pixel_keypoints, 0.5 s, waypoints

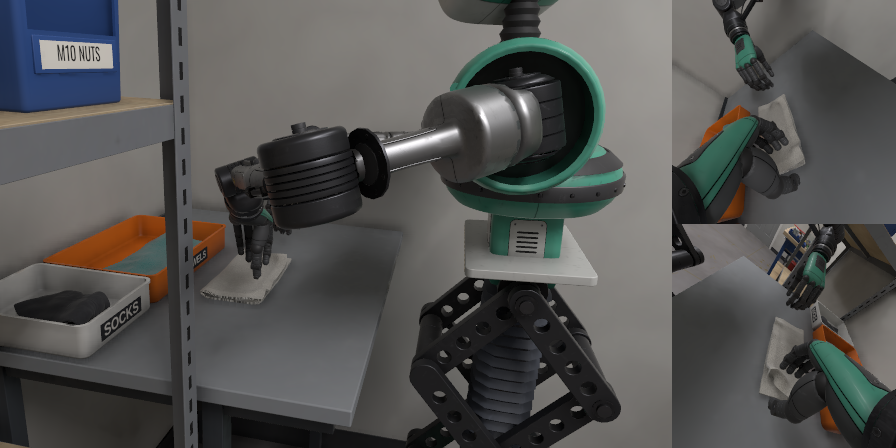R -102 5 1280, -8 97 23, -37 19 -91, 46, tips 15 16 124, 21 77 125, 4 78 125, -12 77 122, -27 80 110. L -144 77 1025, -5 95 32, -4 32 -95, 46, tips 15 -16 124, 21 -77 125, 4 -77 125, -12 -78 121, -28 -80 109. Base. Camera 470, 5 -96 -29

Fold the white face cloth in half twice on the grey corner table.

R414430476424499484412513476t500496500i500504500m500504500r500504500l500504500 L435464545424562539433541544t500504500i500496500m500496500r500496500l500496500 B500500500
